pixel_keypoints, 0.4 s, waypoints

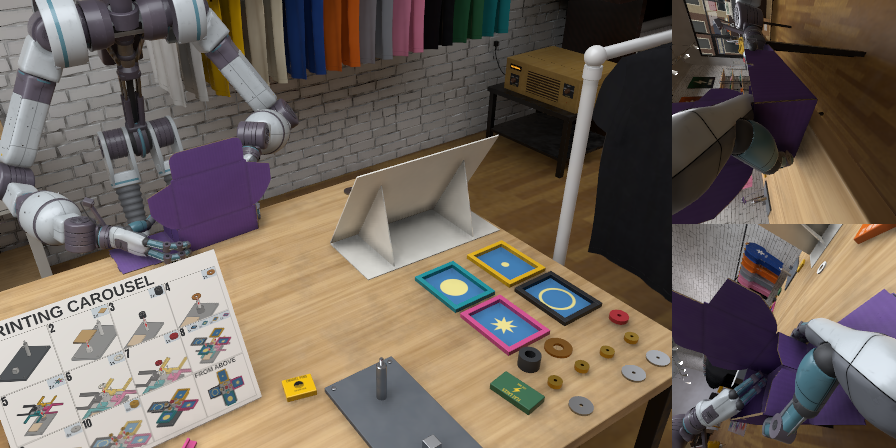R -436 10 1680, 83 -31 46, 55 57 -60, 119, tips 21 -19 144, 31 145 141, 7 149 141. L -239 -25 1745, 48 85 -23, 83 -35 44, 7, tips 22 -44 154, 30 -71 154, 6 -71 154. Base. Camera 907, -4 -85 -52

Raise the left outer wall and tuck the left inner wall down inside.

R299534505330487502352531504t499503501i500499501m493500500 L397433498421483501410489499t500505500i500494500m500494500 B500500500
